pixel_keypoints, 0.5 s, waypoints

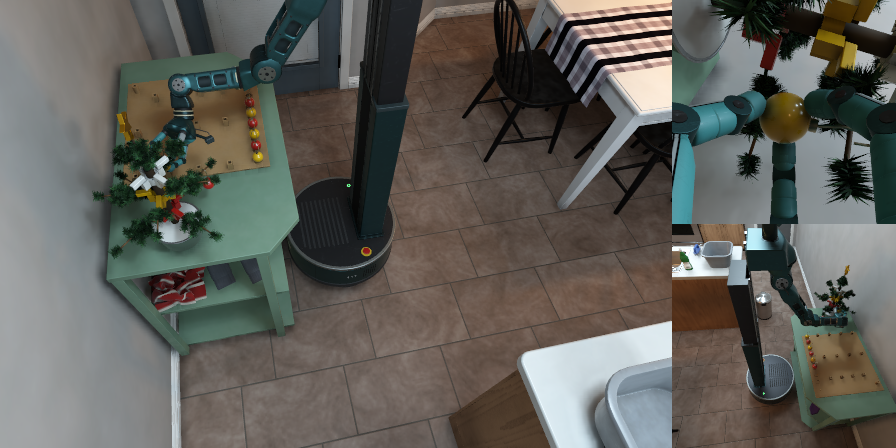R -505 -181 1320, -25 90 -36, -29 -43 -86, 33, tips 0 -24 152, 22 13 152, -22 13 152. Base. Camera 2048, 2 -53 -85

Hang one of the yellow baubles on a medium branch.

R344362505333417503325407512t500508497i490494496m510494496
